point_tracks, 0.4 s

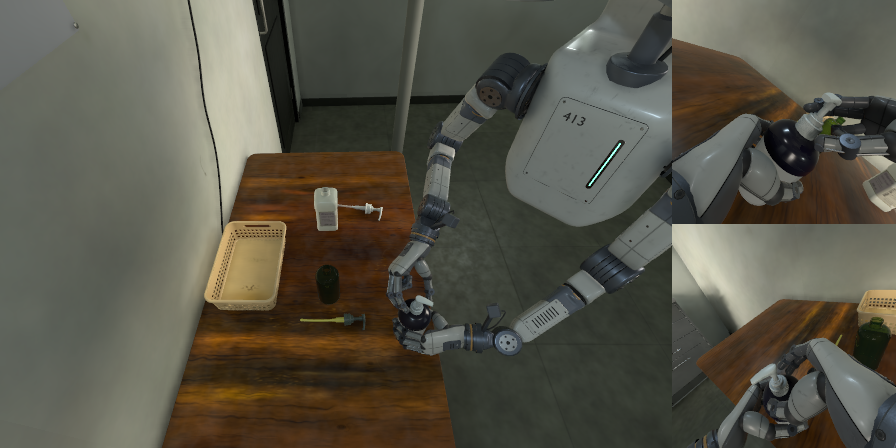R 183 179 763, 25 97 2, -95 25 -17, 44, tips 15 17 124, 24 76 126, 6 76 125, -10 40 66, -21 39 60. L 175 227 826, -62 -37 69, 76 -48 43, 55, tips 15 -10 124, 21 -80 125, 4 -79 125, -12 -81 121, -27 -82 109. Camera 1592, -3 -64 -76
0: (402.1, 250.6, 0.760)
1: (427.6, 297.3, 0.768)
2: (402.1, 305.4, 0.757)
3: (0.015, 0.017, 0.124)
4: (0.024, 0.076, 0.126)
5: (0.006, 0.076, 0.125)
6: (-0.010, 0.040, 0.066)
7: (-0.021, 0.039, 0.060)
10: (447.0, 344.8, 0.743)
11: (415.7, 305.8, 0.842)
12: (395.3, 323.9, 0.810)
13: (0.015, -0.010, 0.124)
14: (0.021, -0.080, 0.125)
15: (0.004, -0.079, 0.125)
16: (-0.012, -0.081, 0.121)
17: (-0.027, -0.082, 0.109)

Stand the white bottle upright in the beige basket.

0: (402.7, 251.8, 0.758)
1: (428.3, 298.6, 0.767)
2: (402.6, 306.8, 0.755)
7: (-0.022, 0.039, 0.059)
10: (447.0, 344.9, 0.744)
11: (416.7, 305.1, 0.845)
12: (394.4, 325.0, 0.810)
13: (0.016, -0.006, 0.124)
14: (0.021, -0.085, 0.125)
15: (0.005, -0.084, 0.125)
16: (-0.012, -0.086, 0.121)
17: (-0.027, -0.085, 0.109)
